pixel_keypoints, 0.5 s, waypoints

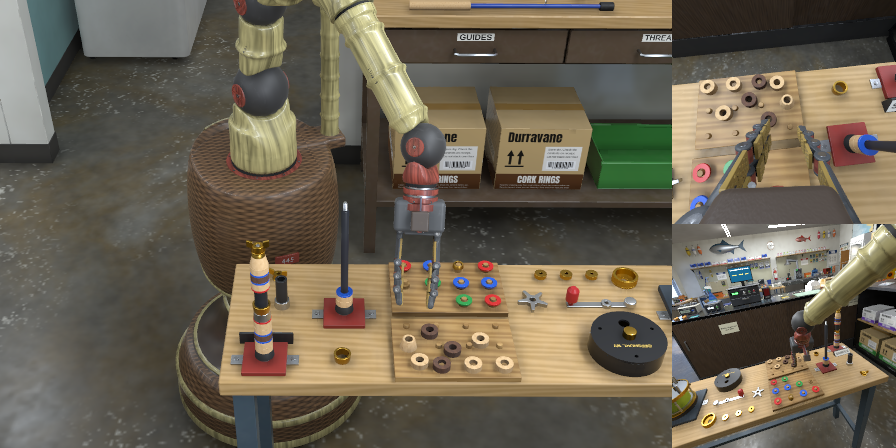R 147 131 1647, -4 98 18, -100 -5 5, 43. Base. Camera 1153, 0 -81 -59

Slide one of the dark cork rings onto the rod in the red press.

R599534487610631485577626488 B500500500
